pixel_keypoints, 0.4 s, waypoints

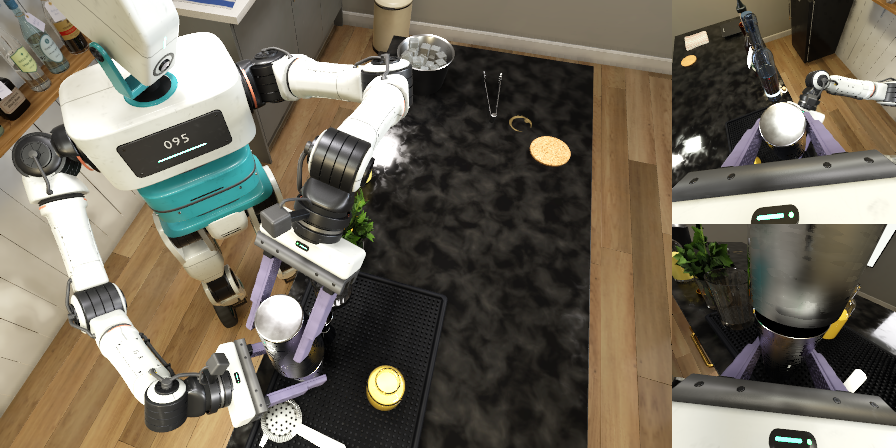R -49 258 760, 81 -7 58, 41 77 -48, 74. L -79 152 550, -33 87 38, -84 -45 31, 71. Camera 834, -5 -51 -86

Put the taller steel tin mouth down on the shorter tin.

R415727500466673495481728506 L470562527425646520466687531
